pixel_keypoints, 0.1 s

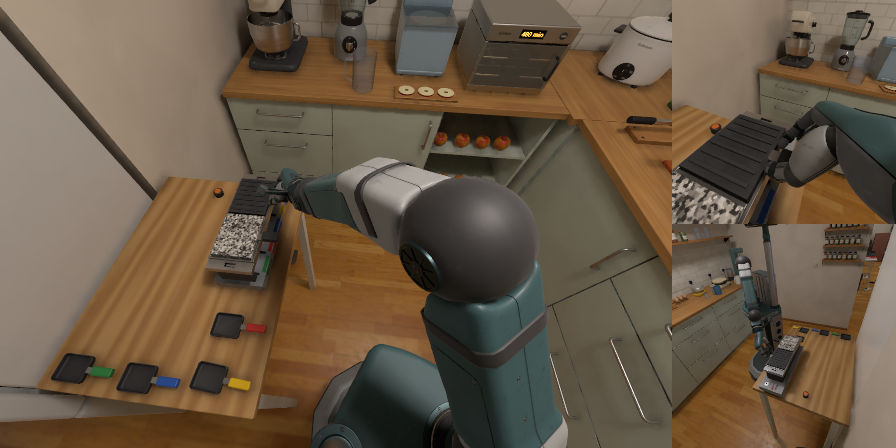R -169 -78 733, -59 38 71, 8 -85 52, 15, tips 16 26 124, 16 67 125, 7 45 63. Base. Head 33 56. Camera 698, 0 -56 -83

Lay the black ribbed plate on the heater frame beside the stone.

R460422499436467494440447503t499493500i500509500m500499508 B500500500
